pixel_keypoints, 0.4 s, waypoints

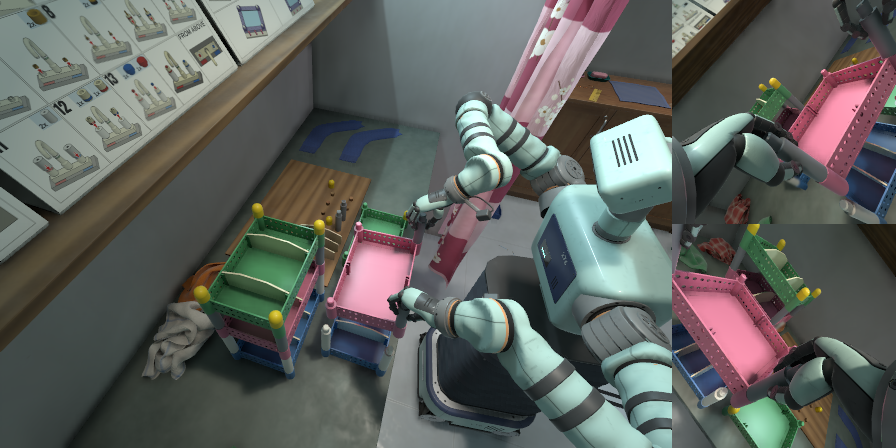R 212 4 799, -3 65 76, -99 -11 6, 16, tips 12 25 104, 19 53 105, 5 53 106. L 136 178 648, -19 53 82, 77 60 -21, 14, tips 14 -24 104, 25 -52 106, 6 -50 105. Base. Camera 935, 3 -65 -76

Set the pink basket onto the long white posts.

R594470500586520500577519499t503527489i498488495m500484492 L588623500568656502560646498t501473489i492522489m499508496 B500500500
